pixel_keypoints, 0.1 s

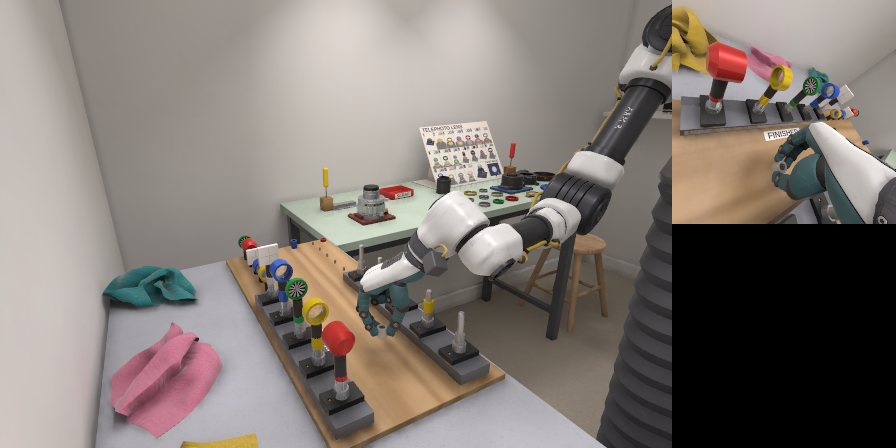R 79 176 660, 3 94 34, -95 -8 31, 10, tips 16 34 124, 24 59 125, 6 58 126, -9 40 58, -21 39 53. Base. Camera 459, -4 -94 -34

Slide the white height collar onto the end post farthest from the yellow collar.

R561546518566641520555639515t500515495i499493497m500492496r500501499l500501499 B500500500
